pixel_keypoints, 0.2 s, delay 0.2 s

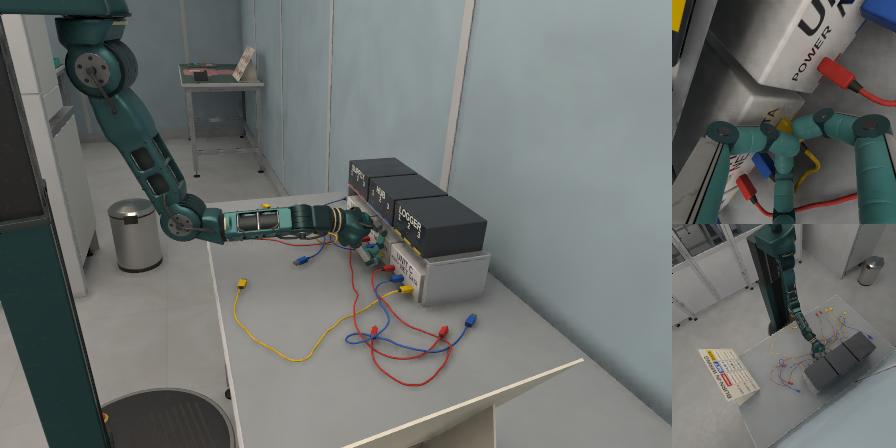R 113 77 1184, 63 59 51, -70 71 4, 11, tips 0 6 129, 15 8 139, -16 9 139. Base. Camera 596, 3 -90 -42

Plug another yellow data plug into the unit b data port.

R509503497543536498531552497t500473508i504502498m497502498 B500500500
